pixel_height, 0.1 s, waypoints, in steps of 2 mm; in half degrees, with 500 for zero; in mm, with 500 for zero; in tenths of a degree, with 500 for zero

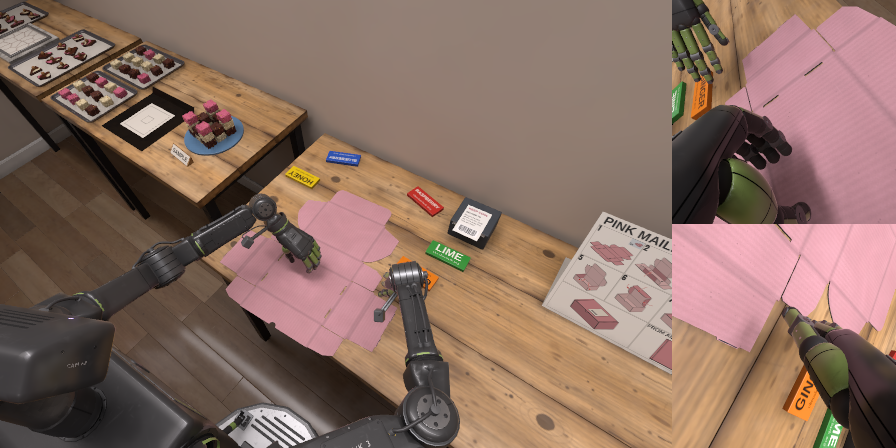R 129 967 464, 53 85 -7, -56 41 72, 28, tips 55 104 74, 26 140 101, 4 153 102, -18 145 98, -39 121 88. L -182 997 603, -2 100 1, -86 -2 52, 48, tips 15 -15 124, 21 -78 125, 4 -78 125, -12 -79 122, -28 -81 109. Base. Camera 1842, -6 80 60, 100 8 0

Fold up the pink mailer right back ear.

R409301427500500499501t500500500i500503496m500500500r500499499l500502497 L301266413501500499501t500500500i500500500m500500500r500500500 B500500500
